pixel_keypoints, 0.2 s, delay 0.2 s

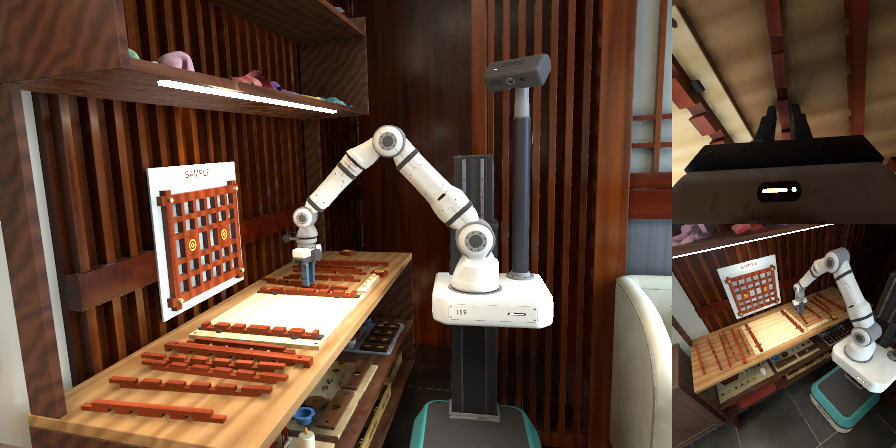R -92 196 1659, 5 99 15, 51 -16 85, 22. Base. Camera 455, -5 -99 -15

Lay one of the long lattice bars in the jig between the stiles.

R470536500471587506474586495 B500500500
